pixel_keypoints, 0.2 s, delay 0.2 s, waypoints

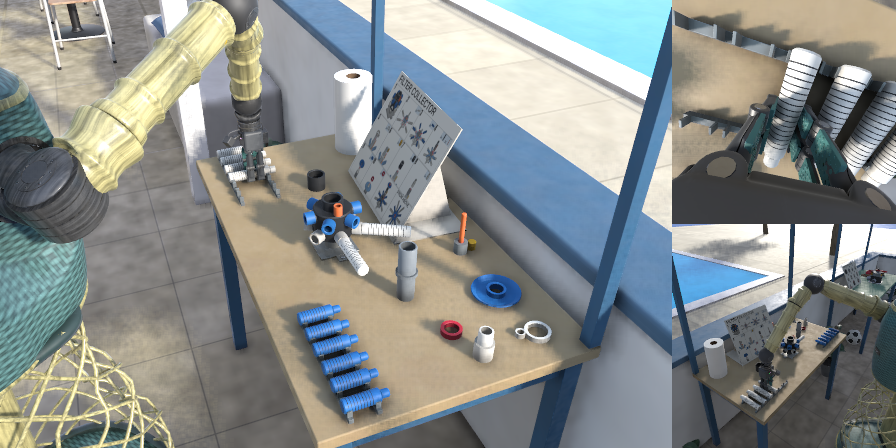R -243 -155 1895, 2 82 57, -36 -52 77, 27. Base. Camera 1775, -2 -82 -57

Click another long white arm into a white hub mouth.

R413359494419416500417411489 B500500500
